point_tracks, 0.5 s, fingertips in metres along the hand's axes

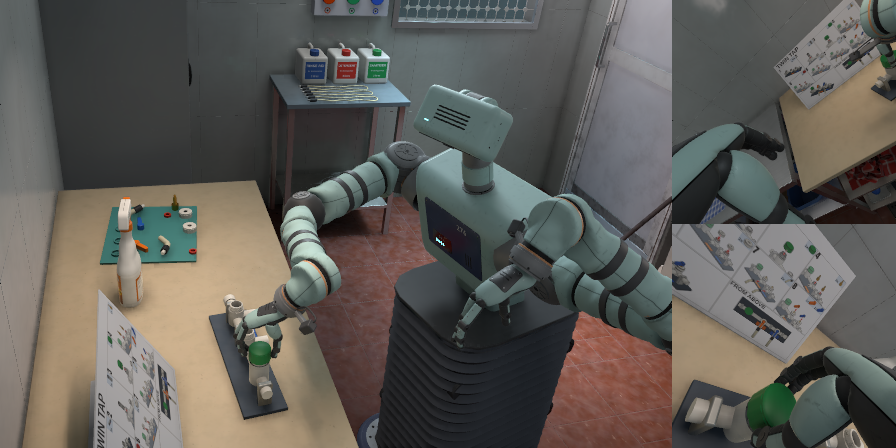R -147 242 1285, -8 86 51, -99 -12 5, 41, tips 13 11 105, 20 65 105, 5 64 106. L 226 163 1039, -8 86 51, 85 -21 48, 81, tips 13 10 103, 18 -89 104, 3 -90 105. Base. Camera 973, 8 -86 -50
0: (259.3, 299.4, 1.224)
1: (273.8, 351.8, 1.284)
2: (242.0, 347.7, 1.287)
3 thumb: (0.013, 0.011, 0.105)
4 index: (0.020, 0.065, 0.105)
5 middle: (0.005, 0.064, 0.106)
10: (497.1, 264.0, 0.978)
11: (505.7, 319.4, 1.063)
12: (456.7, 337.7, 1.015)
13 thumb: (0.013, 0.010, 0.103)
14 index: (0.018, -0.089, 0.104)
15 middle: (0.003, -0.090, 0.105)
base: (0.000, 0.000, 0.000)

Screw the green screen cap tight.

0: (258.9, 299.2, 1.225)
1: (272.5, 342.0, 1.308)
2: (242.8, 357.9, 1.263)
3 thumb: (0.013, 0.007, 0.105)
4 index: (0.020, 0.071, 0.105)
5 middle: (0.005, 0.071, 0.106)
10: (496.8, 263.8, 0.979)
11: (505.4, 319.2, 1.063)
12: (456.5, 337.5, 1.016)
